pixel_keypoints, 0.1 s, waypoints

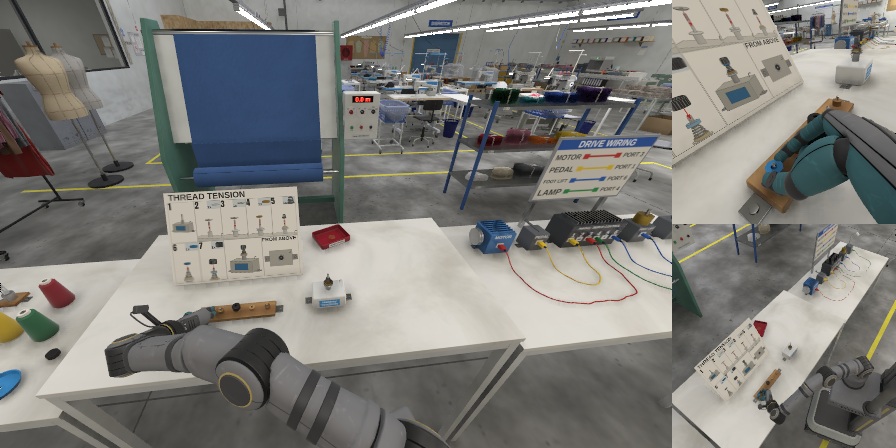R -375 248 709, -30 12 95, 92 -22 32, 6, tips 13 26 105, 13 53 105, 5 37 62. Base. Camera 636, 0 -82 -57

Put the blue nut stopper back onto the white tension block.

R356637483363624488370621484t501509498i501493498m500500494 B500499500
